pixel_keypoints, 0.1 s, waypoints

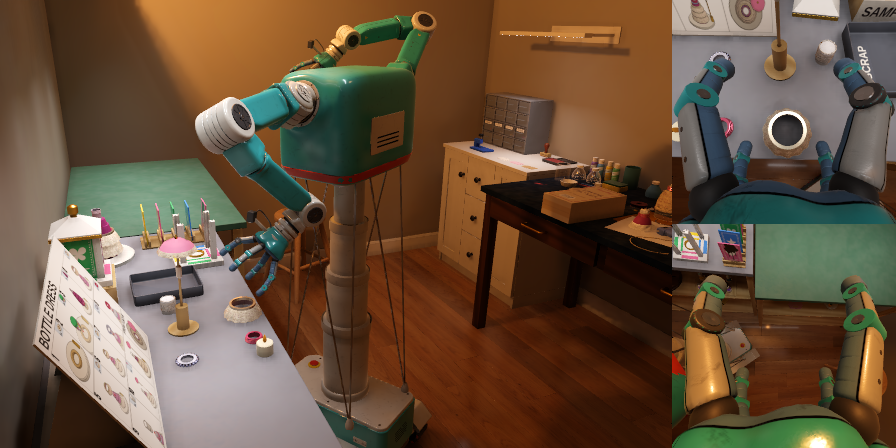R -103 -492 1937, -68 72 13, 20 1 98, 126, tips 0 -73 123, 72 0 123, 0 72 123, -72 0 123. L -220 112 1292, -72 69 -8, -68 -69 25, 118, tips 0 66 123, 65 0 123, 0 -65 123, -65 0 123. Base. Camera 664, 1 -94 -34

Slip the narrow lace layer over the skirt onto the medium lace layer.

R493252500 L439525503383546504422611502t500500500i500500500m500499500r500500500 B500500500
